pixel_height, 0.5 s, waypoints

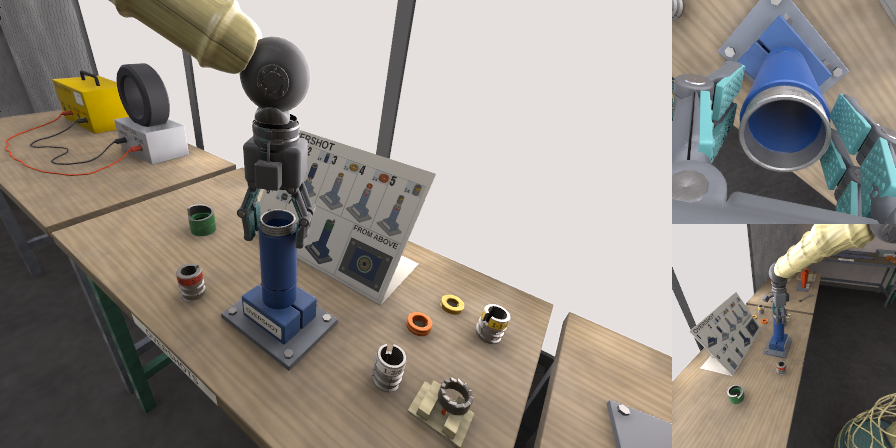R -72 308 462, -1 100 0, 99 1 -14, 70. Camera 520, 4 53 85, 100 -7 0

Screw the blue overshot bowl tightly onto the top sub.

R277228214501382500500
